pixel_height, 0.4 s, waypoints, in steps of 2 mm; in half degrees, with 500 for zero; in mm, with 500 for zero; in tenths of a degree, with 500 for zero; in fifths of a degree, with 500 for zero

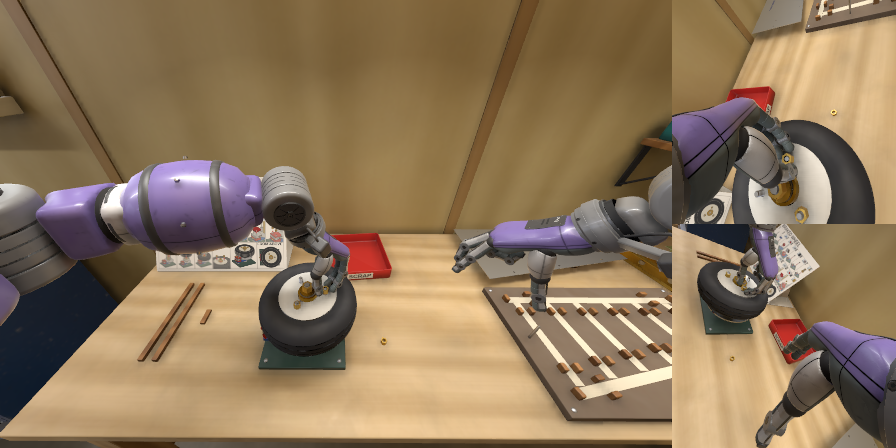R 266 291 252, 0 100 0, -71 0 71, 96, tips 15 -12 123, 23 106 124, 6 106 125, -10 40 66. L -22 362 303, -19 97 -18, -70 -26 -67, 15, tips 16 -32 124, 24 -62 125, 6 -62 125, -10 -40 63. Base. Head 0 34. Camera 1360, 0 56 83, 100 0 0

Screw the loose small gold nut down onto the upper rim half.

R495282535t500500500i500500500m501500500r500500500 L324286498500420499501t500501500i500500500m501499501r500500503 B500500500
